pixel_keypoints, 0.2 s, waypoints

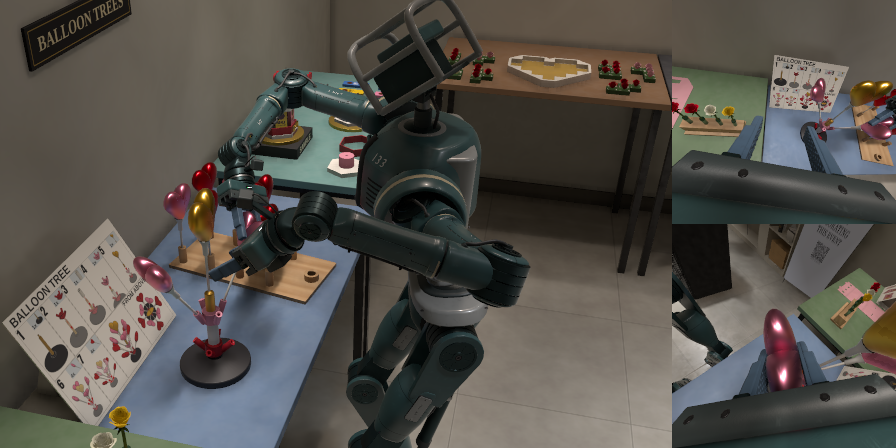R -190 25 1734, 21 91 -36, -68 -13 -72, 37. L -183 67 1327, -73 37 58, 39 -47 79, 57. Base. Camera 1217, 1 -86 -51

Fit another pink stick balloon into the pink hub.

R404446501421521499404517502
